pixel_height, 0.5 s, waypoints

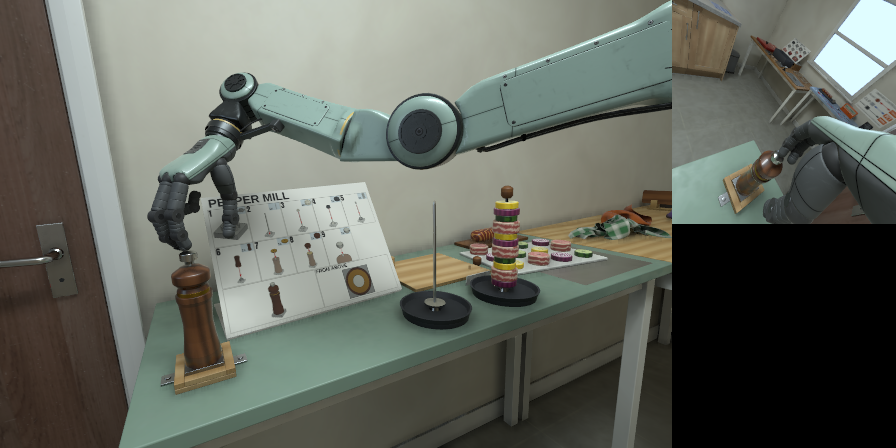R -221 103 523, 0 100 -1, -60 -1 -80, 66, tips 19 14 149, 31 99 149, 9 98 150, -13 48 80. Base. Camera 325, -1 19 98, 100 6 0

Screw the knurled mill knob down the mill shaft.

R206238212501500499499t500499500i499499502m500500500r500500500
